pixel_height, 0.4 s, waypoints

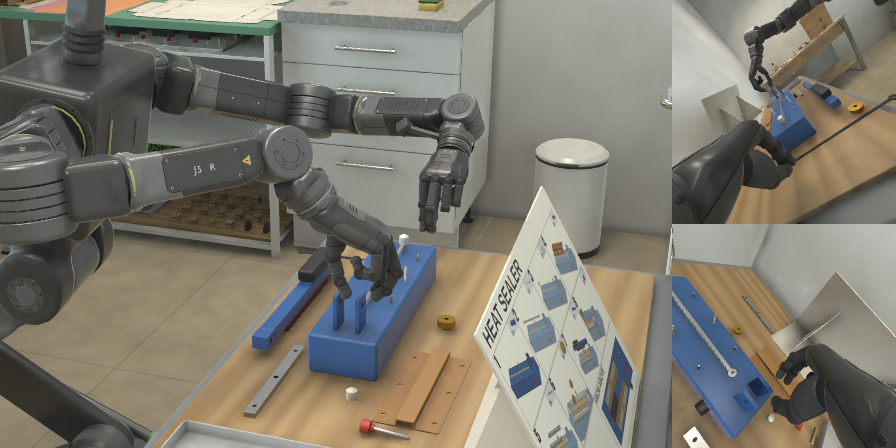R 28 609 1227, 0 100 0, 100 0 2, 24, tips 15 28 124, 24 67 125, 6 66 125, -10 41 66, -22 39 60. L 153 684 1623, -13 93 -36, 30 38 88, 0, tips 13 -42 124, 23 -48 125, 6 -53 124, -10 -42 60, -22 -41 54. Base. Camera 753, 0 39 92, 100 1 0

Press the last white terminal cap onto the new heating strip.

R350366059500500500500t500500500i500501500m500500500r500500500l500500500 L428224069t501497499i500499500m500501500r500500499l501500500 B500500500
